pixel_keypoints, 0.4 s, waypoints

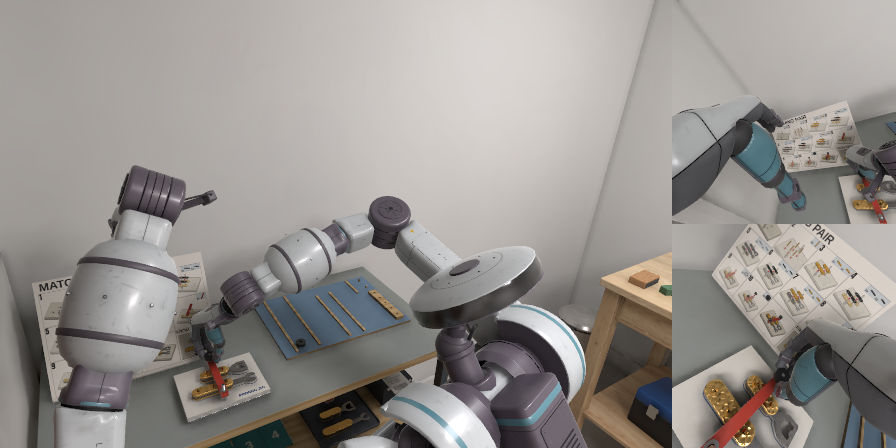R -336 345 1208, -4 92 39, -80 -26 54, 19, tips 20 36 153, 34 77 155, 9 73 153. L -380 68 896, -14 79 59, 70 51 -51, 119, tips 22 14 152, 30 -130 154, 6 -130 154. Base. Camera 884, 3 -92 -40

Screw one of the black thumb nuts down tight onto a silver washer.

R370634498373695499374686500t505518495i499492498m500496498 L301478499326580499292523499 B500500500
